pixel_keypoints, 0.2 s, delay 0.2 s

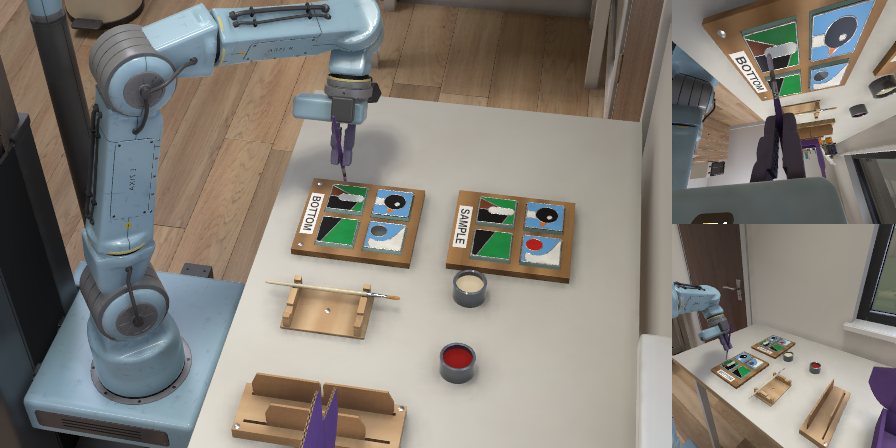R 11 -100 1658, -7 96 27, 98 12 -17, 6. Camera 1193, -3 -72 -70

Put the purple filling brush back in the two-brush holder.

R500284487491400497504402498
